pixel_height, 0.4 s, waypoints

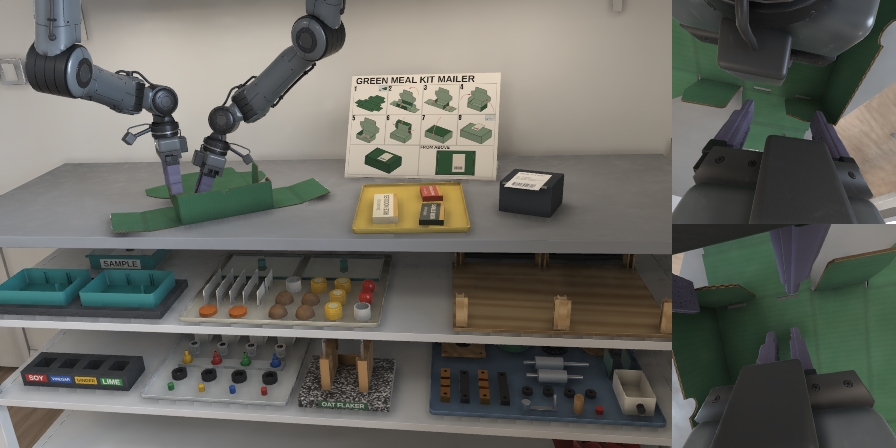R -384 502 1530, -39 91 -16, -38 0 93, 20. L -432 449 1480, 0 100 -1, 38 -1 -92, 83. Base. Camera 534, -2 36 93, 100 6 0

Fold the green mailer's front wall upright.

R208174099500500500562 L173185080501500501501 B500500500
